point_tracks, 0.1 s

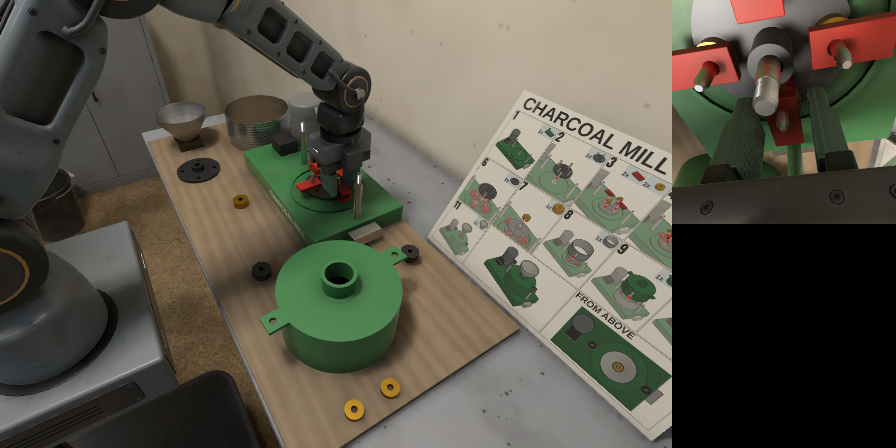R 7 -77 720, 0 73 68, 85 -35 39, 35. Base. Camera 521, 1 -74 -67
0: (339.6, 123.6, 0.638)
1: (326.4, 186.4, 0.709)
2: (351.0, 177.2, 0.731)
base: (0.000, 0.000, 0.000)

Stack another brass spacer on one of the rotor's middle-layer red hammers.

0: (339.5, 121.7, 0.635)
1: (326.2, 184.9, 0.706)
2: (351.0, 175.8, 0.727)
